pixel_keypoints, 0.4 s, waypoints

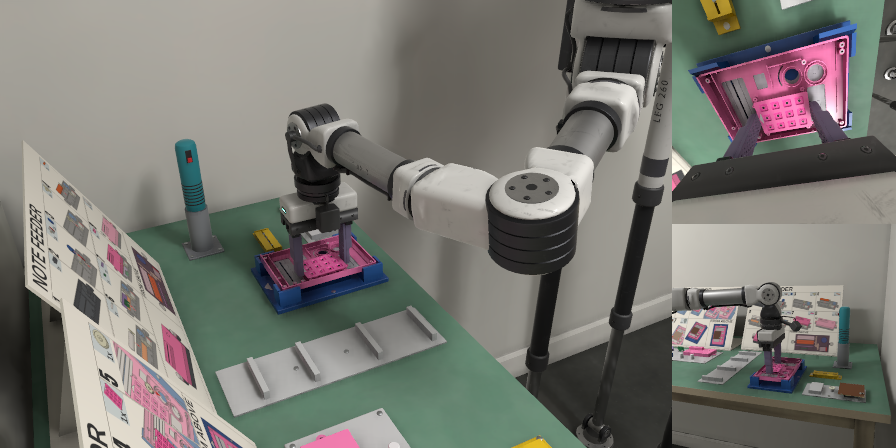R -23 59 1011, 4 87 49, 91 -23 34, 69. Base. Camera 581, -5 -87 -48

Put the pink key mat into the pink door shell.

R481452498461562499508542497 B500500500
